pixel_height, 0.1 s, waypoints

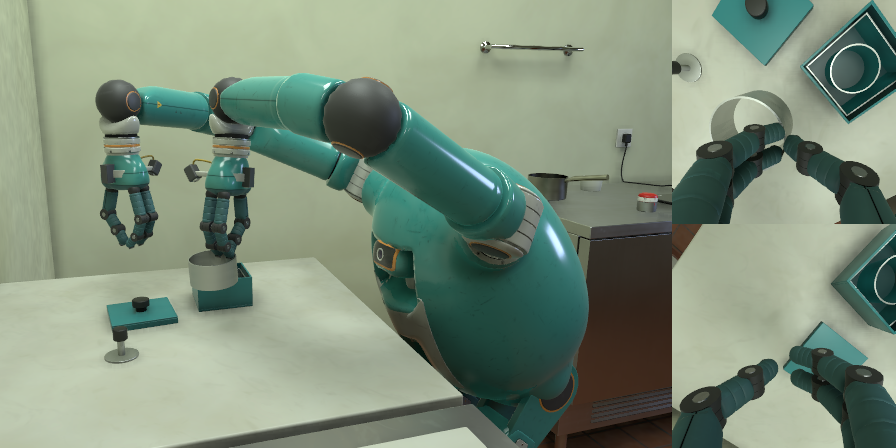R -362 257 1009, 1 100 -2, 91 -2 -42, 10, tips 0 -14 145, 12 13 146, -12 13 146. L -174 251 920, -6 99 -11, 42 12 90, 0, tips 0 8 144, 12 -6 146, -12 -7 146. Base. Camera 375, 0 22 98, 100 -1 0

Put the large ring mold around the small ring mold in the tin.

R128236118t500500500i500499500m500500500 L230238125501500500500t500478487i500518491m500520490 B500500500
